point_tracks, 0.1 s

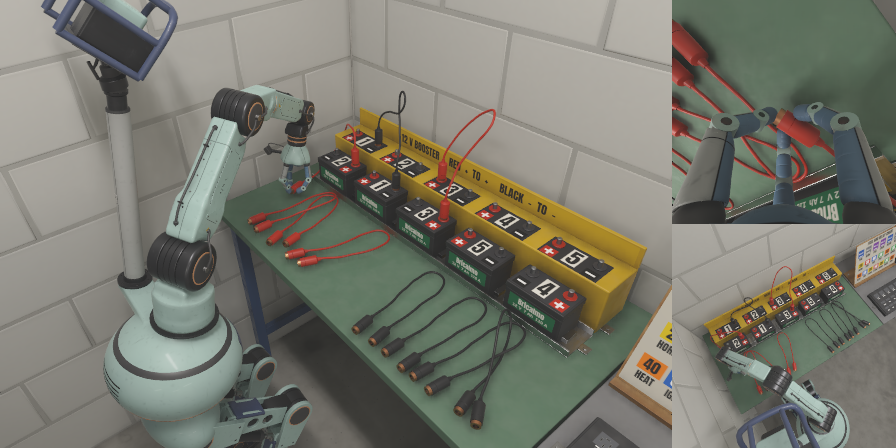R -139 -115 1667, -11 89 43, 63 -27 73, 22, tips 0 -17 145, 19 10 145, -16 9 146. Base. Camera 949, -5 -79 -61
0: (294.8, 151.9, 1.615)
1: (287.3, 188.8, 1.651)
2: (296.3, 185.9, 1.682)
3: (0.000, -0.017, 0.145)
4: (0.019, 0.010, 0.145)
5: (-0.016, 0.009, 0.146)
base: (0.000, 0.000, 0.000)

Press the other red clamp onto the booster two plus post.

0: (286.9, 150.0, 1.590)
1: (280.4, 186.8, 1.633)
2: (286.9, 185.1, 1.652)
3: (0.000, -0.007, 0.141)
4: (0.004, 0.003, 0.138)
5: (-0.001, 0.001, 0.138)
